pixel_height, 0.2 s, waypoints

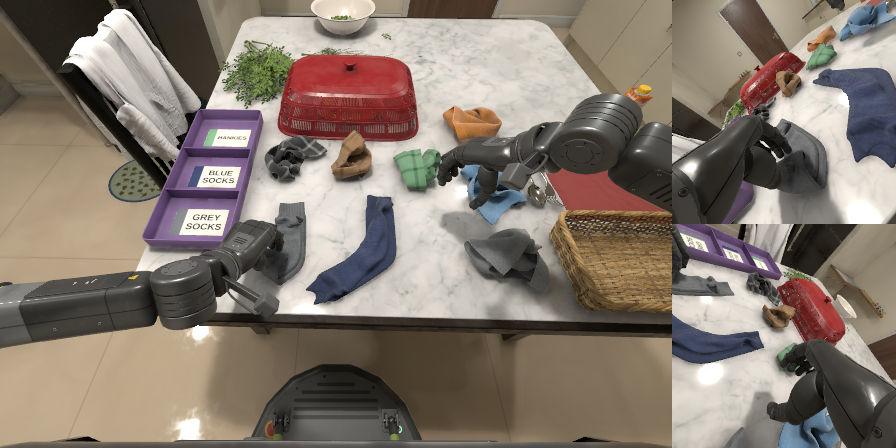R 231 428 357, 0 100 0, -57 0 82, 57, tips 15 11 124, 21 82 125, 4 83 125, -13 83 122, -27 85 109. L -126 525 275, 10 96 26, -32 28 -90, 13, tips 15 -34 124, 21 -62 125, 4 -62 125, -12 -59 122, -28 -61 110. Base. Head 0 52. Camera 561, 0 84 55, 100 0 0

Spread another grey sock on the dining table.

R459189132500500500499t500500500i500500500m500500500r500500500l500500500 L272254035489500505494t500498500i500504500m500504500r500501500l500501500 B500500500 E499499
